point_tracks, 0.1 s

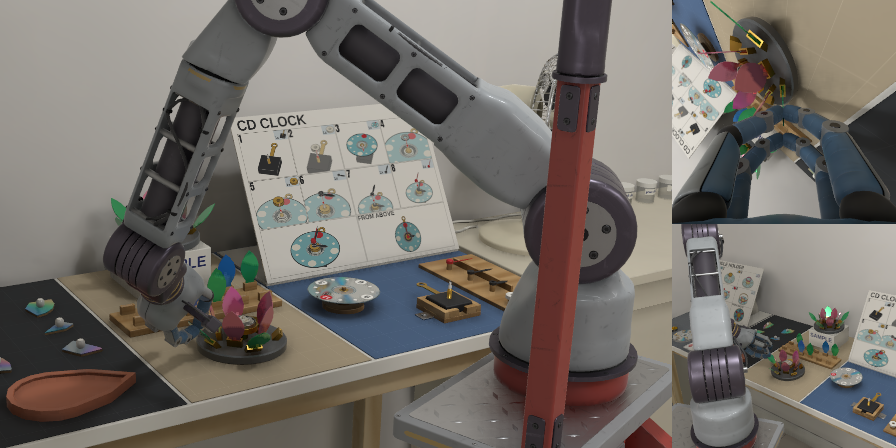R -217 137 1610, 8 39 92, -58 77 -27, 0, tips 18 -6 146, 18 5 146, -18 4 146, -18 -7 146. Base. Camera 1516, 4 -95 -30
0: (166.4, 291.0, 1.500)
1: (188.7, 313.0, 1.613)
2: (180.1, 323.9, 1.608)
3: (0.018, -0.006, 0.146)
4: (0.018, 0.005, 0.146)
5: (-0.018, 0.004, 0.146)
6: (-0.018, -0.007, 0.146)
base: (0.000, 0.000, 0.000)

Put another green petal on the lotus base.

0: (167.7, 291.6, 1.502)
1: (189.8, 313.6, 1.615)
2: (181.2, 324.5, 1.609)
3: (0.018, 0.009, 0.138)
4: (0.018, -0.018, 0.133)
5: (-0.018, -0.020, 0.132)
6: (-0.018, 0.015, 0.134)
